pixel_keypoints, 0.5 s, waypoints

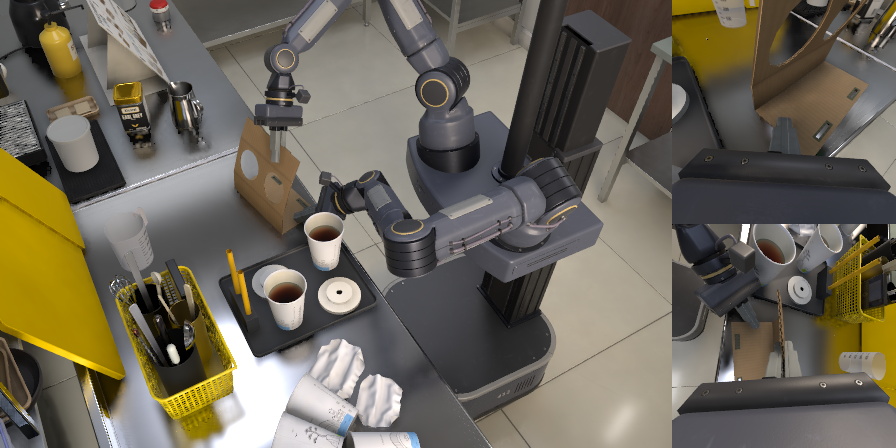R -138 -157 1517, -6 98 20, -68 11 -72, 2. L -90 -17 1603, -80 28 52, 17 -74 65, 0. Base. Camera 2009, -2 -66 -75

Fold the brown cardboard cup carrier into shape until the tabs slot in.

R462334540452407520448405523 L502470503465488504463497504 B500500500
